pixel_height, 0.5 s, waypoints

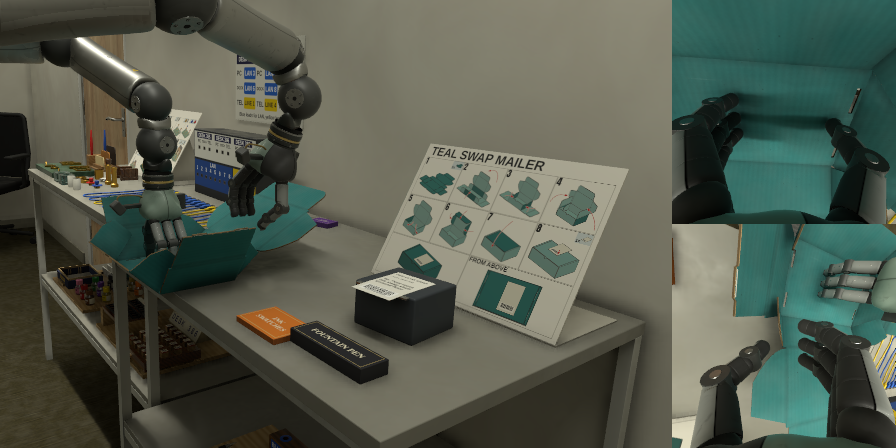R -144 232 1059, -35 93 11, -77 -35 53, 32, tips 0 -26 145, 23 24 147, 0 24 147, -23 24 147. L -341 348 1132, 1 100 0, -62 1 79, 99, tips 0 59 144, 23 -58 146, 0 -58 146, -23 -58 146. Base. Camera 367, 1 22 97, 100 -4 0

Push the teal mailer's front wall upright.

R255213135500500499501t500499499i500501500m500500500r500500500 L157265005501501501485t500496501i500502502m500502501r500501500 B500500500
